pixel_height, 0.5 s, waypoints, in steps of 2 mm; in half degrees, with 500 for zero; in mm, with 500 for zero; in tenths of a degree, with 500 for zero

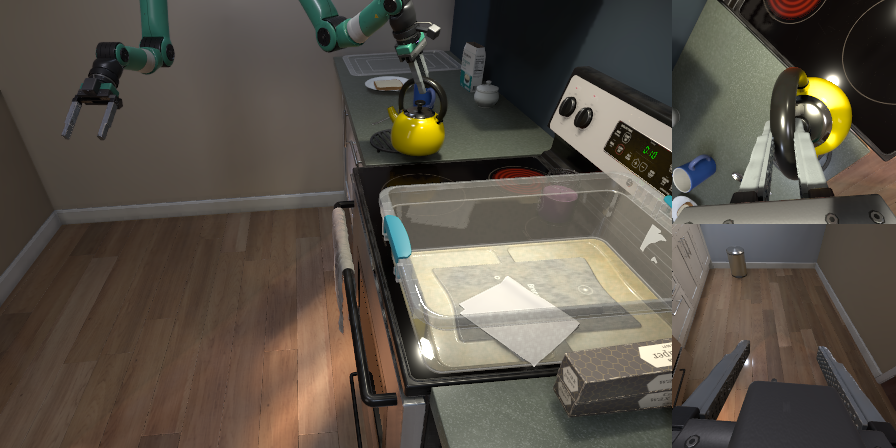R -613 411 1016, -10 54 -84, -99 0 12, 80. L 231 394 1244, 37 92 11, -56 32 -77, 19. Base. Camera 1522, -2 56 83, 100 3 0

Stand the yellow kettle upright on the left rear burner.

R084133556 L424084566500500500481 B538505524
